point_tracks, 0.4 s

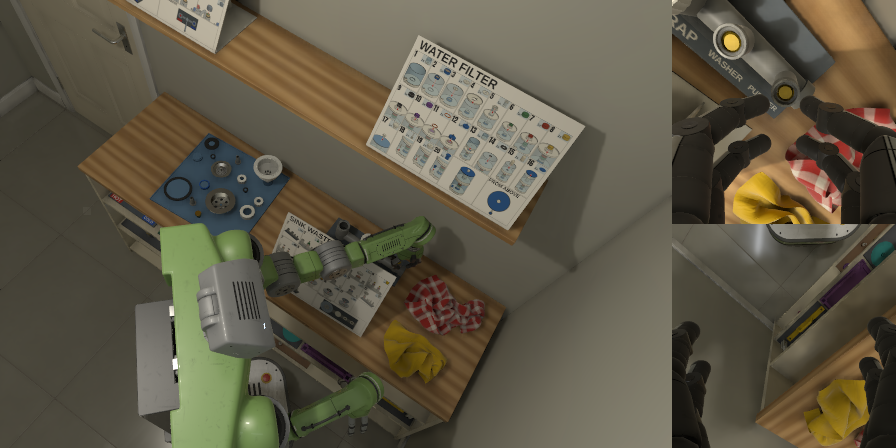R 46 542 1522, -12 46 88, -20 -88 43, 126, tips 18 -74 147, 18 74 147, -18 74 147, -18 -74 147. L 238 136 1839, -12 46 88, 98 -9 18, 23, tips 19 19 146, 18 -19 147, -18 -18 146, -18 19 146. Base. Camera 1775, 12 -46 -88
0: (356.5, 398.3, 1.417)
1: (355.6, 430.5, 1.491)
2: (345.2, 379.9, 1.554)
3: (0.018, -0.074, 0.147)
4: (0.018, 0.074, 0.147)
5: (-0.018, 0.074, 0.147)
6: (-0.018, -0.074, 0.147)
10: (409.4, 246.9, 1.734)
11: (406.8, 260.2, 1.843)
12: (395.5, 261.5, 1.835)
13: (0.019, 0.019, 0.146)
14: (0.018, -0.019, 0.147)
15: (-0.018, -0.018, 0.146)
16: (-0.018, 0.019, 0.146)
base: (0.000, 0.000, 0.000)

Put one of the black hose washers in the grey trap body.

0: (356.4, 398.3, 1.417)
1: (355.6, 430.5, 1.490)
2: (345.2, 379.9, 1.554)
10: (395.8, 236.0, 1.718)
11: (395.0, 248.9, 1.830)
12: (381.6, 252.6, 1.817)
13: (0.019, 0.024, 0.146)
14: (0.018, -0.025, 0.147)
15: (-0.018, -0.024, 0.146)
16: (-0.018, 0.025, 0.146)
